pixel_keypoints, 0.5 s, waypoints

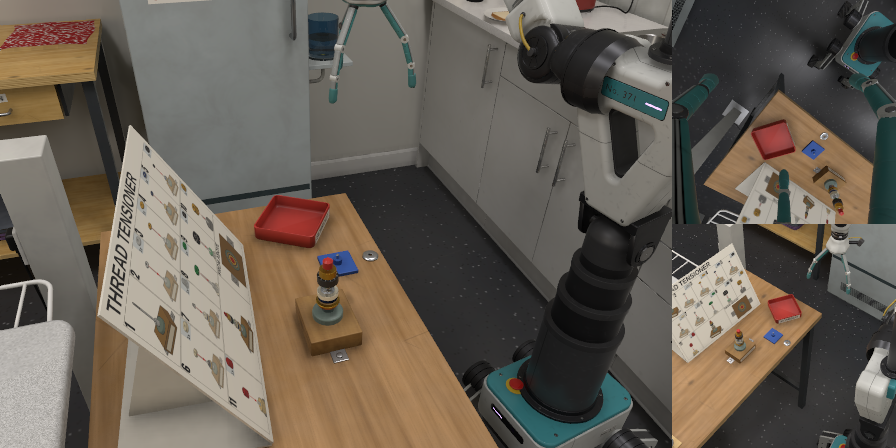R 48 -274 1056, -1 81 58, 44 52 -73, 175, tips 0 -96 200, 83 48 200, -83 48 200. Camera 640, 1 -81 -58

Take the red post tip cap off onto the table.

R522185476500262472543308484t500514500i489493500m512493500
